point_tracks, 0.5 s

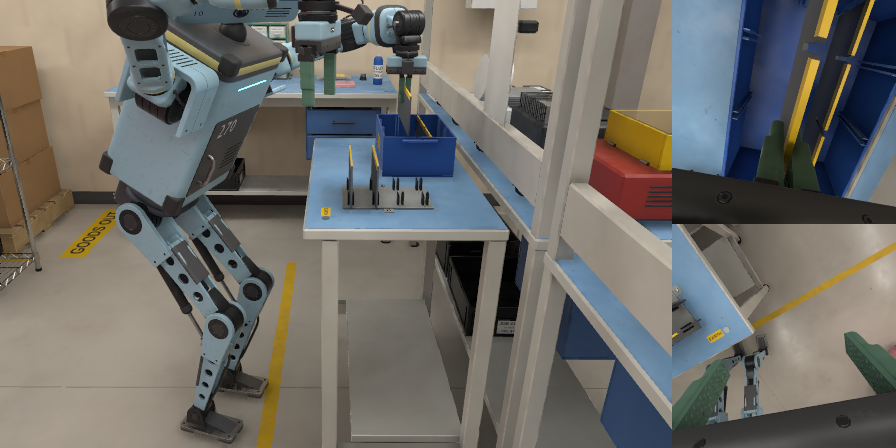R -29 -232 970, 0 92 39, -29 37 -88, 110. L 200 -368 1605, -1 91 42, 100 1 0, 3. Base. Camera 1348, 1 -92 -40
0: (317.8, 20.2, 0.923)
1: (329.4, 86.6, 1.028)
2: (306.5, 98.6, 0.913)
10: (405.8, 55.3, 1.555)
11: (407.2, 97.7, 1.605)
12: (399.2, 97.7, 1.605)
base: (0.000, 0.000, 0.000)

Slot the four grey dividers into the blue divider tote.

0: (317.7, 20.2, 0.924)
1: (329.3, 86.6, 1.028)
2: (306.3, 98.6, 0.913)
10: (405.5, 57.9, 1.558)
11: (406.7, 100.3, 1.606)
12: (399.5, 100.3, 1.606)
